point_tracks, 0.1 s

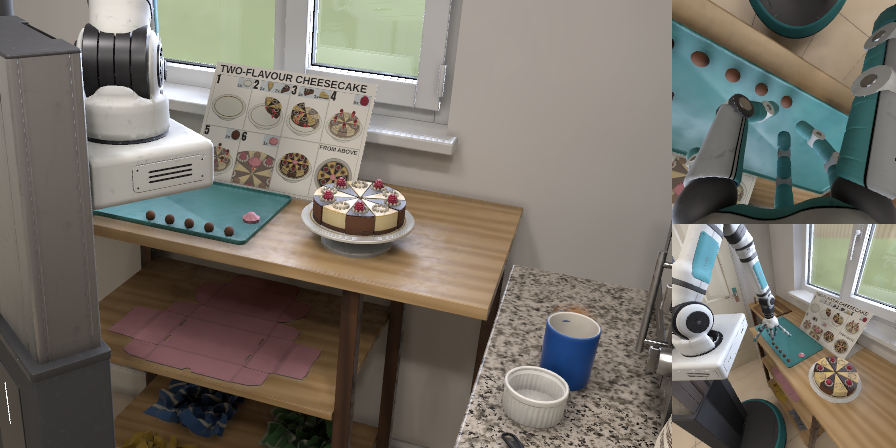R -394 -80 1712, -5 91 40, -71 -32 63, 32, tips 0 -24 146, 113 -37 129, 14 20 147, -14 19 147, -113 -37 129. Base. Camera 727, 6 -91 -41
0: (147.9, 131.5, 1.663)
1: (157.3, 188.9, 1.695)
2: (143.5, 182.0, 1.728)
3: (0.000, -0.024, 0.146)
4: (0.113, -0.037, 0.129)
5: (0.014, 0.020, 0.147)
6: (-0.014, 0.019, 0.147)
7: (-0.113, -0.037, 0.129)
base: (0.000, 0.000, 0.000)

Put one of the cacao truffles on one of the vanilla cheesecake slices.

0: (146.9, 133.3, 1.666)
1: (155.9, 190.6, 1.698)
2: (142.1, 183.5, 1.731)
4: (0.113, -0.036, 0.129)
6: (-0.014, 0.020, 0.147)
7: (-0.112, -0.036, 0.129)
